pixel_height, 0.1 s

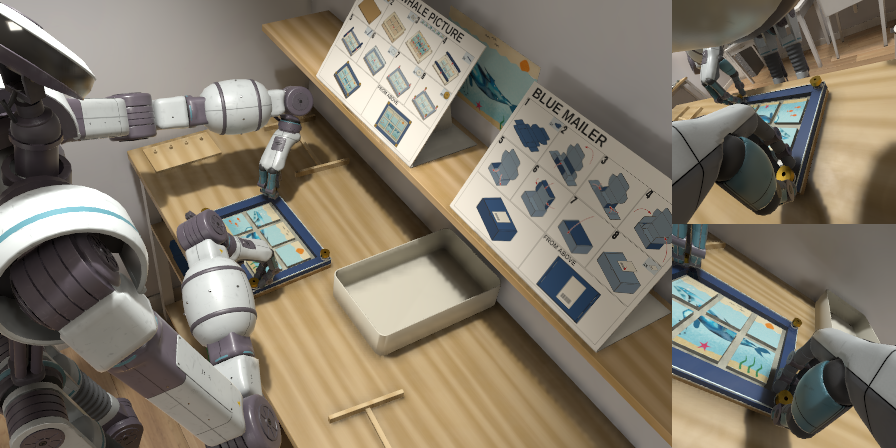R -137 1289 1165, 0 100 0, 91 0 41, 15, tips 22 41 153, 34 76 154, 9 77 154. L -107 1288 1521, 1 100 -1, 30 0 95, 14, tips 22 -41 153, 35 -76 154, 9 -75 154. Base. Camera 1342, 4 68 73, 100 -5 0

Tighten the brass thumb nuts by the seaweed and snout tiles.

R251280053500500500503t500498500i500502500m500502500 L273186055500500500503t500502500i500498500m500498500 B500500500
